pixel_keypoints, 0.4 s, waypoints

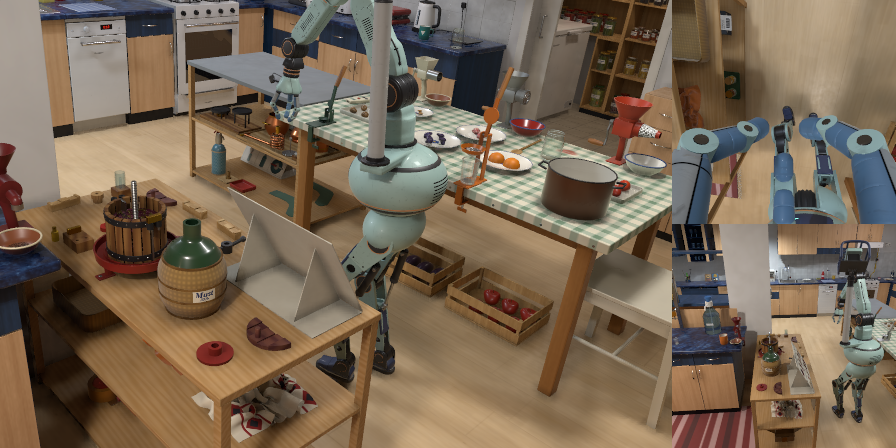R -189 -399 2438, -17 90 40, 92 0 39, 32, tips 0 -24 147, 20 12 147, -21 12 147. Base. Camera 1021, 8 -89 -44

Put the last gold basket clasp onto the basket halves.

R453290500441337499456339501t500500499i500500500m500500500 B575495554
